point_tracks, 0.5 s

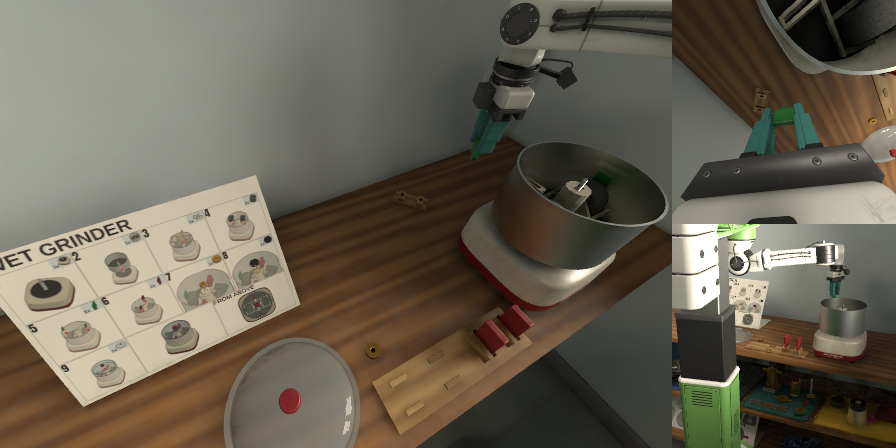R 303 -171 586, 0 65 76, 4 76 -65, 29. Base. Camera 1403, 0 -66 -75
0: (508.3, 80.5, 0.495)
1: (477.1, 133.8, 0.602)
2: (486.0, 147.3, 0.570)
base: (0.000, 0.000, 0.000)

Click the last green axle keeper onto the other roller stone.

0: (583.9, 56.6, 0.395)
1: (533.4, 130.8, 0.491)
2: (542.2, 136.9, 0.479)
